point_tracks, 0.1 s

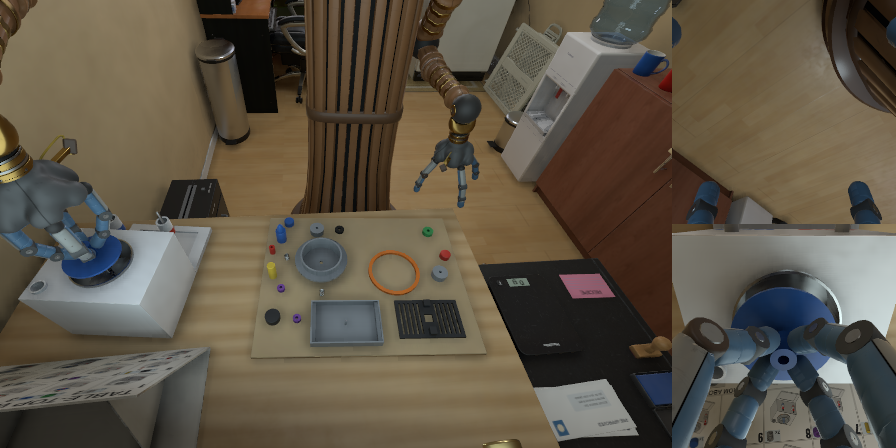R -466 41 579, -4 65 76, 69 57 -45, 16, tips 0 -18 178, 18 0 178, -1 18 178, -18 -1 178. L 395 -151 1121, 7 64 76, -97 21 -9, 195, tips 0 110 179, 110 0 179, 0 -110 179, -110 0 179. Base. Camera 1492, 4 -65 -76
0: (38.0, 199.2, 0.487)
1: (79.5, 239.2, 0.587)
2: (85.8, 251.0, 0.571)
3: (0.000, -0.018, 0.178)
4: (0.018, 0.000, 0.178)
5: (-0.001, 0.018, 0.178)
6: (-0.018, -0.001, 0.178)
10: (452.6, 153.6, 1.029)
11: (416.7, 186.9, 1.111)
12: (473.5, 175.0, 1.130)
13: (0.000, 0.110, 0.179)
14: (0.110, 0.000, 0.179)
15: (0.000, -0.110, 0.179)
16: (-0.110, 0.000, 0.179)
base: (0.000, 0.000, 0.000)

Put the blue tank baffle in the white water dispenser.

0: (39.4, 200.2, 0.489)
1: (81.6, 242.2, 0.585)
2: (85.4, 249.2, 0.575)
3: (0.000, -0.007, 0.172)
4: (0.003, 0.000, 0.169)
5: (-0.001, 0.002, 0.168)
6: (-0.002, 0.000, 0.168)
